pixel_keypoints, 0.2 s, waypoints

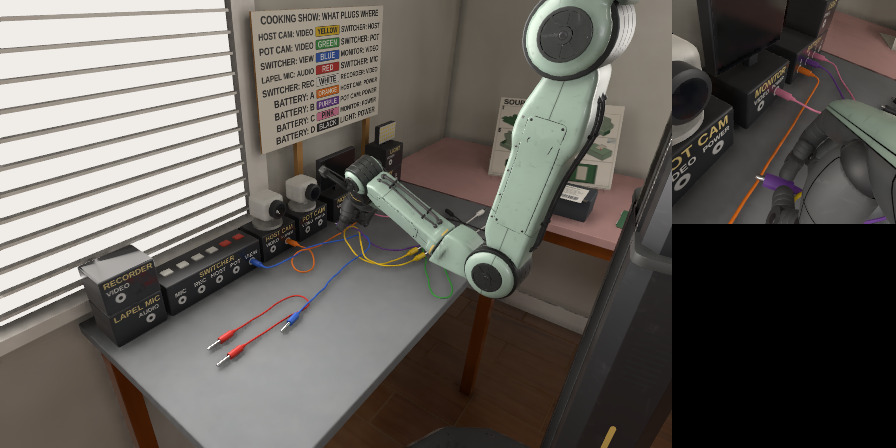R 24 11 1187, -37 76 54, 49 -33 80, 0, tips 22 42 129, 25 66 131, 8 54 76, -14 52 68. Base. Camera 635, 1 -88 -48

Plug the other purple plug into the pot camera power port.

R516462531499512534502509532t503524487i505478485m500500500r500500500 B500500500
